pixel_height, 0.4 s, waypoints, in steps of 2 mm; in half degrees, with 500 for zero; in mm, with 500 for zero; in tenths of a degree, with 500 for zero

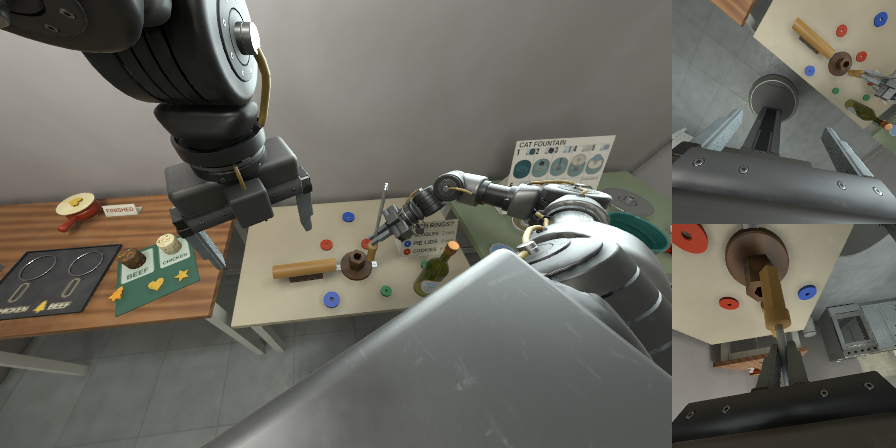R 125 611 435, -73 65 -20, 26 0 -96, 10. L -95 242 173, 0 100 0, 86 0 50, 110. Base. Camera 1493, 0 77 63, 100 0 0

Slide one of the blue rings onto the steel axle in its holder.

R373237445500500500491 L263237626
